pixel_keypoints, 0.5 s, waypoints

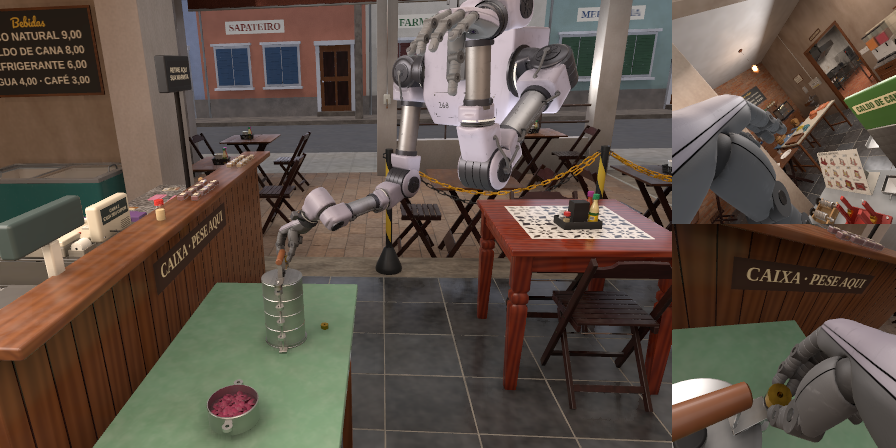R -160 103 1537, -17 98 12, -66 -21 73, 17, tips 13 31 124, 22 63 125, 5 62 124, -11 40 59, -27 39 53. L 165 -255 797, -38 92 -12, 64 35 69, 96, tips 15 12 123, 26 -105 124, 5 -106 125, -16 -106 122, -40 -102 103. Base. Camera 1601, -3 -95 -31

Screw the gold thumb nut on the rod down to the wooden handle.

R456493493449548501448545497t505519494i499489496m500494498r500502497l500501498 L624175500615297500580237500 B500500500
